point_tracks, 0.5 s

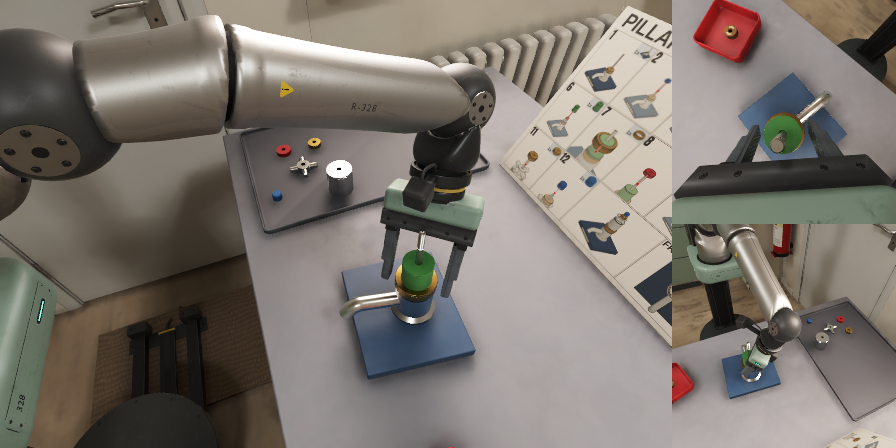R 106 70 501, -10 89 44, -91 -25 32, 69. Base. Camera 530, -9 -64 -76
0: (434.9, 191.4, 0.449)
1: (449.5, 286.3, 0.487)
2: (383.6, 266.3, 0.515)
base: (0.000, 0.000, 0.000)

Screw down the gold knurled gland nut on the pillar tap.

0: (388.7, 198.2, 0.446)
1: (438.0, 256.6, 0.515)
2: (390.9, 295.4, 0.485)
